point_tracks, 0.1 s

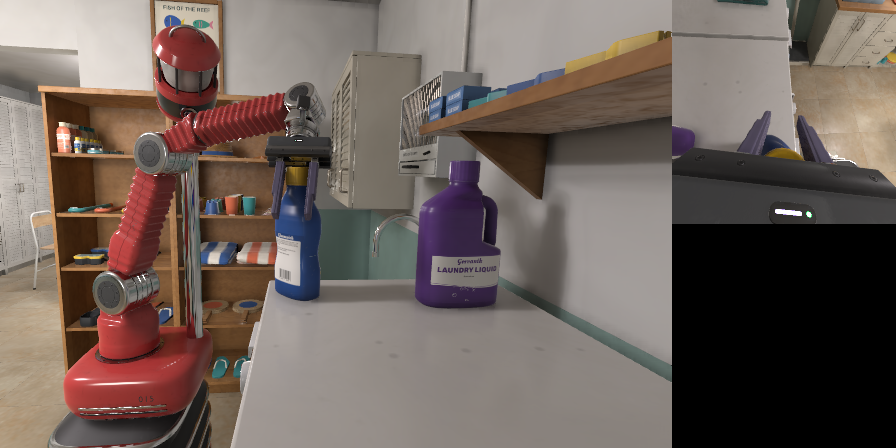R -82 -23 680, -5 87 -48, -100 -3 5, 49. Camera 1360, 3 -99 -14
0: (297.4, 159.6, 0.738)
1: (309.2, 211.0, 0.678)
2: (272.6, 209.9, 0.682)

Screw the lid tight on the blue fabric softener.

0: (300.9, 176.9, 0.743)
1: (306.3, 226.0, 0.672)
2: (274.8, 223.9, 0.677)
